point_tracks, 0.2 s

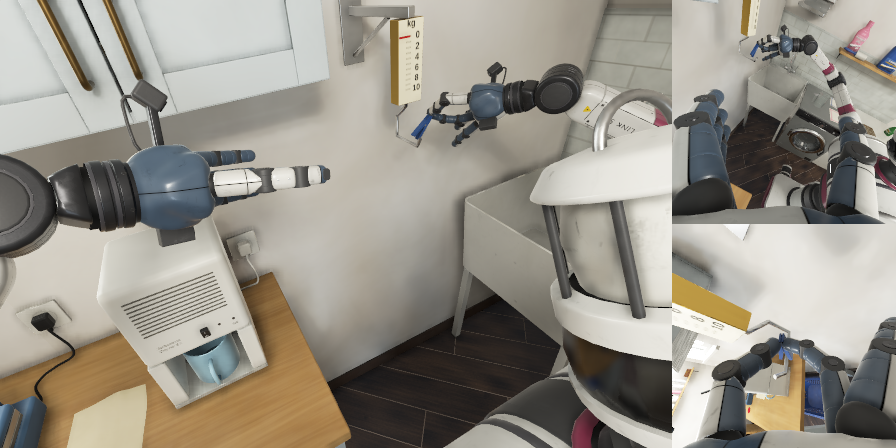R 227 -248 766, -76 -1 65, 62 28 73, 1, tips 0 -13 143, 23 102 130, 0 6 144, -23 101 130. L -71 -57 391, 76 -20 62, 64 12 -75, 126, tips 0 76 145, 23 -74 147, 0 -74 147, -23 -74 147. Camera 754, -11 -81 -58
0: (491.6, 101.5, 0.688)
1: (433.4, 110.8, 0.758)
2: (437.1, 115.5, 0.773)
3: (0.000, -0.013, 0.143)
4: (0.023, 0.102, 0.130)
5: (0.000, 0.006, 0.144)
6: (-0.023, 0.101, 0.130)
10: (161.7, 187.9, 0.317)
11: (310.9, 174.2, 0.336)
12: (245.3, 173.0, 0.446)
13: (0.000, 0.076, 0.145)
14: (0.023, -0.074, 0.147)
15: (0.000, -0.074, 0.147)
16: (-0.023, -0.074, 0.147)

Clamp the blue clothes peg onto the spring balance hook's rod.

0: (490.7, 102.5, 0.689)
1: (432.7, 111.6, 0.759)
2: (436.4, 116.3, 0.774)
3: (0.000, 0.011, 0.130)
4: (0.023, 0.104, 0.129)
5: (0.000, -0.027, 0.122)
6: (-0.023, 0.104, 0.128)
10: (161.8, 187.9, 0.317)
11: (310.9, 174.3, 0.336)
12: (245.4, 173.0, 0.446)
